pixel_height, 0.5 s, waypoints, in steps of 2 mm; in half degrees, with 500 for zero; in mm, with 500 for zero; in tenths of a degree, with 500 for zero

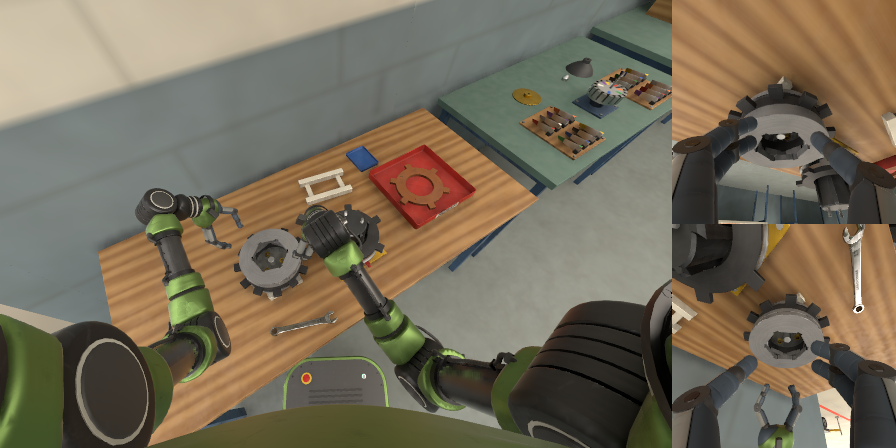R -91 674 358, -37 92 10, -12 6 -99, 58, tips 0 -38 145, 12 37 146, -12 37 147. L -326 753 423, 37 92 -11, 41 -6 91, 58, tips 0 38 145, 12 -37 146, -12 -37 147. Base. Camera 1718, 0 85 52, 100 0 0

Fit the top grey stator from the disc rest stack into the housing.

R303239522499500500499t500500500i500501500m500500500 L232232482500500500501t500500500i500500500m500500500 B490508499
